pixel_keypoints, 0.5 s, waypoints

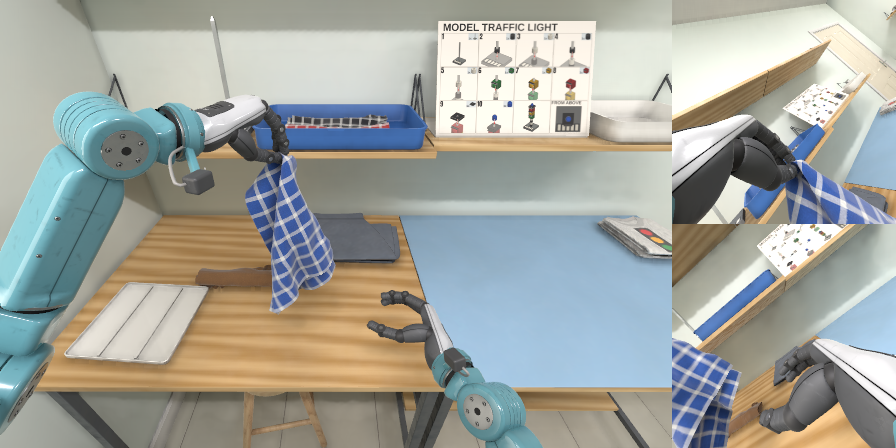R 87 167 575, -88 -12 46, 45 -50 74, 55, tips 15 12 125, 21 82 125, 4 82 125. L -92 -112 474, 38 32 87, -44 89 -13, 0, tips 16 -41 123, 21 -54 125, 4 -56 124. Base. Head 0 34. Camera 1433, 0 -83 -56

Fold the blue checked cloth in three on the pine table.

R601671501527660493544614499t500500499i500500500m500501500 L396300463438386485442369488t501494498i499505498m500500500 B500500500 E501500
